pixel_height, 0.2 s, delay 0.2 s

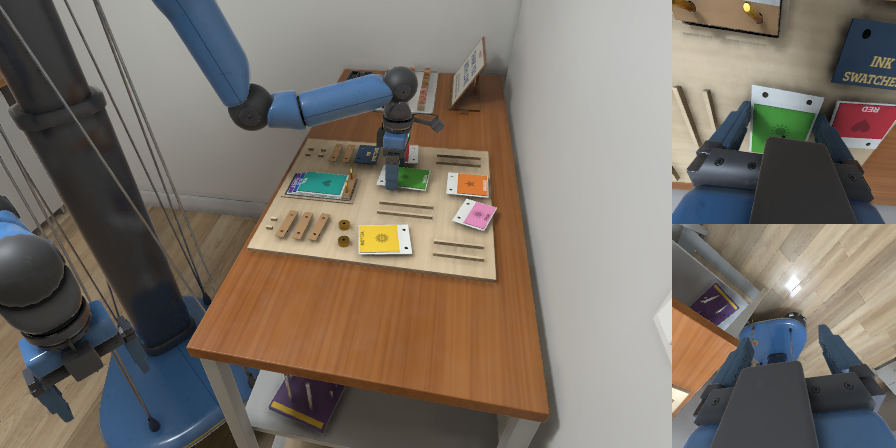R -342 536 320, 0 100 0, -75 0 -66, 94. L 118 599 902, 0 100 0, 28 1 96, 89. Base. Camera 626, -3 64 77, 100 5 0

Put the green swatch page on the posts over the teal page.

R103383090 L391163057501526500495 B500500500
